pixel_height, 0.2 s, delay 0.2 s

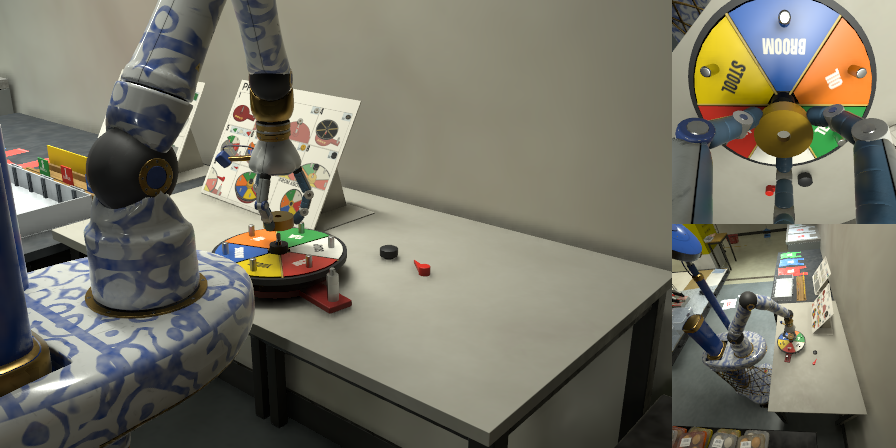R -115 460 1276, 0 100 1, 38 -1 92, 48, tips 0 -31 146, 28 17 146, -28 16 146. Base. Camera 576, -1 35 94, 100 2 0

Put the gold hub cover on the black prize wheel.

R276220111500500500486t500511497i488491496m512492496
